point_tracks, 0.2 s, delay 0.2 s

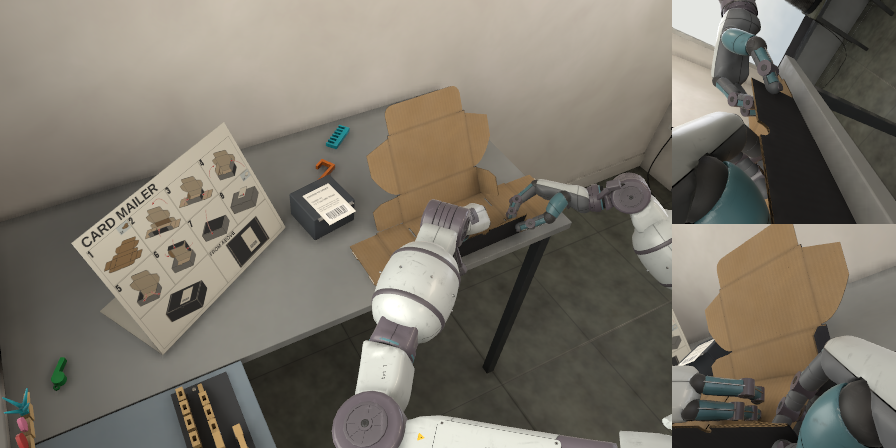R 432 -3 1383, -74 67 8, -52 -64 57, 3, tips 20 47 149, 30 69 151, 6 72 151. L 281 20 1394, -21 22 95, -87 40 -28, 67, tips 21 -12 153, 30 -99 155, 5 -101 154. Base. Camera 1081, 0 -66 -75
0: (555.3, 187.4, 1.373)
1: (519.9, 224.6, 1.377)
2: (513.3, 218.5, 1.390)
3: (0.020, 0.047, 0.149)
4: (0.030, 0.069, 0.151)
5: (0.006, 0.072, 0.151)
10: (473.9, 219.9, 1.280)
11: (437.2, 238.8, 1.382)
12: (466.9, 224.0, 1.407)
13: (0.021, -0.012, 0.153)
14: (0.030, -0.099, 0.155)
15: (0.005, -0.101, 0.154)
base: (0.000, 0.000, 0.000)

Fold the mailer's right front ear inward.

0: (556.8, 188.8, 1.373)
1: (519.9, 224.8, 1.379)
2: (514.3, 219.4, 1.391)
3: (0.021, 0.049, 0.149)
4: (0.030, 0.068, 0.151)
5: (0.006, 0.071, 0.151)
10: (472.9, 222.9, 1.287)
11: (439.6, 240.5, 1.392)
12: (464.0, 228.0, 1.412)
13: (0.032, -0.017, 0.153)
14: (0.030, -0.101, 0.154)
